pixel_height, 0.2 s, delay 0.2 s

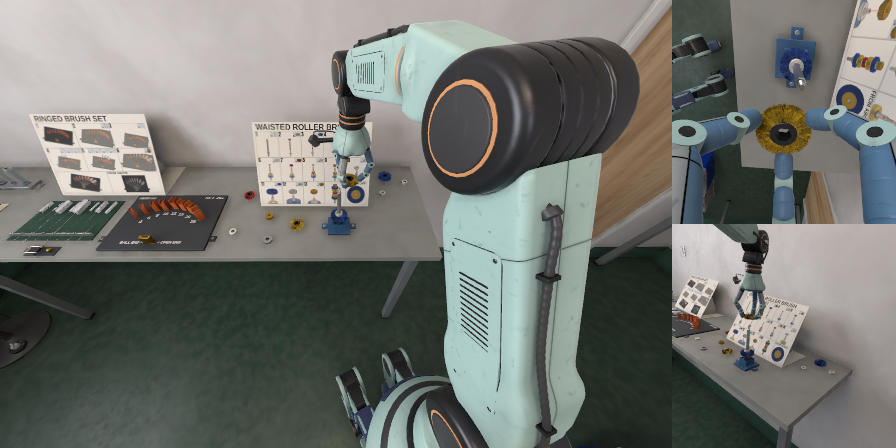R 38 395 502, 1 100 -1, 42 0 91, 43, tips 0 -30 146, 26 14 146, -25 14 146. Base. Camera 634, 0 77 64, 100 0 0

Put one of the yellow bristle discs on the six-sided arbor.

R339170246500502501485t500510497i488492496m513492495
